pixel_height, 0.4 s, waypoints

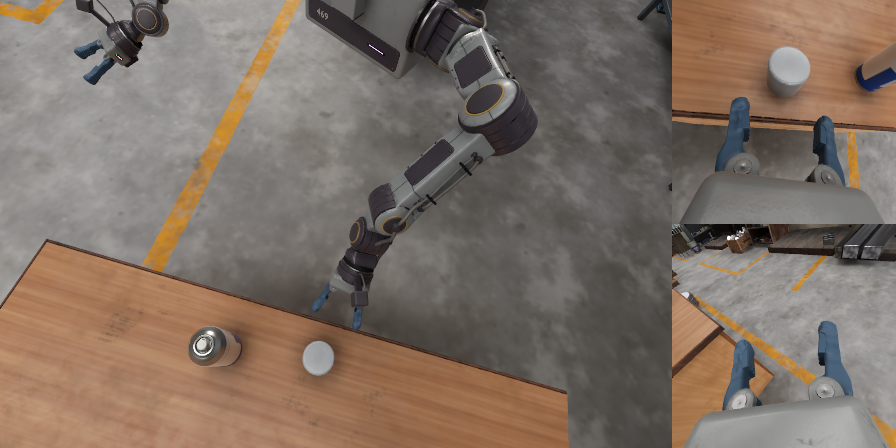R -514 575 619, -82 34 -46, -49 0 87, 72. L 59 661 93, -28 68 -68, -92 0 39, 72. Base. Camera 742, 8 91 40, 100 -9 0

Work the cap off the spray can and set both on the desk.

R086065166500499500500 L340302100500500500500 B500500500
